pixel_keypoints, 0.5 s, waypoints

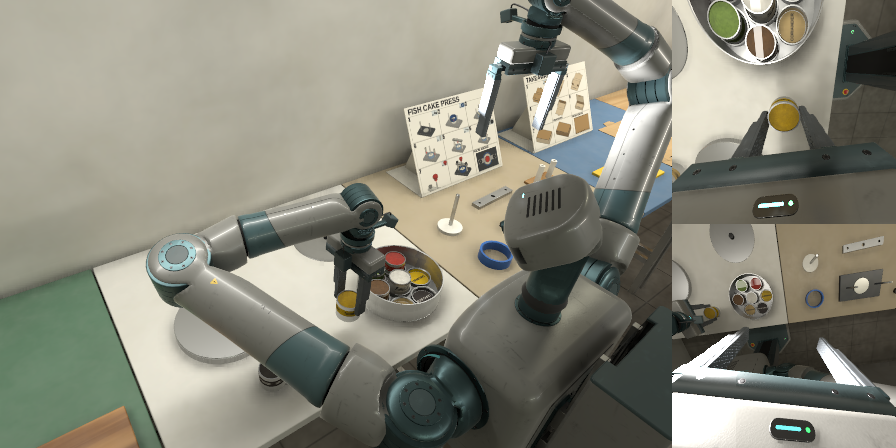R 361 -202 957, -5 79 61, 95 -15 28, 128. L 30 171 1037, -6 79 61, 67 49 -57, 56. Camera 882, 5 -79 -61

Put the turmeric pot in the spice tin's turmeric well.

R690267500 L578494606578563602562540598
